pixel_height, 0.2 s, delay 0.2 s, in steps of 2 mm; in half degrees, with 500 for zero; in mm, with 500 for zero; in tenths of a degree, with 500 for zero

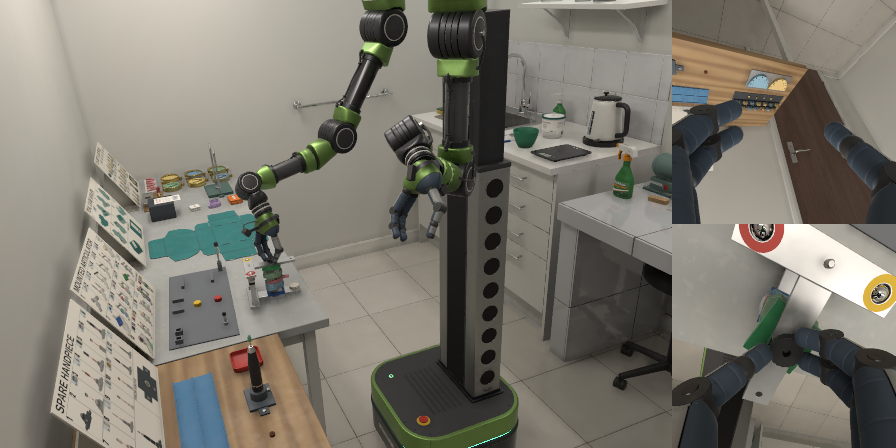R -266 766 1535, -2 100 3, -71 -3 70, 18, tips 0 -18 145, 12 17 146, -12 18 146. L 126 477 1025, -23 79 -57, 65 -31 -69, 67, tips 0 42 145, 12 -42 147, -12 -41 147. Base. Camera 1705, -3 40 92, 100 8 0

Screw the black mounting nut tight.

R270256470498624501486t500513495i500491497m500490497 L414231614500500500501t500500500i500500500m500500500 B500500500
